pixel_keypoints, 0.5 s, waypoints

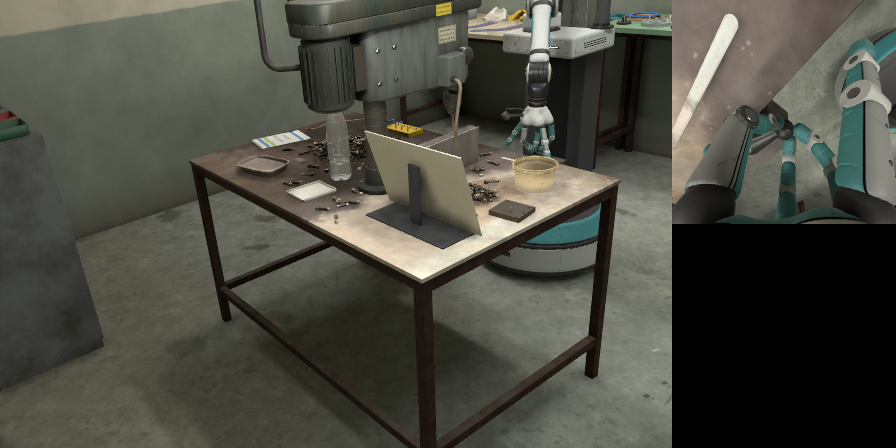R 664 -249 2075, 9 90 42, 90 -26 35, 18, tips 0 -14 143, 99 -32 140, 14 11 145, -5 19 145, -96 -31 143. Base. Camera 728, -9 -90 -42

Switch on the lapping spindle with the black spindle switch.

R697335499693389500698386498t500500499i501500500m500500500r500501500l499500499 B500500500
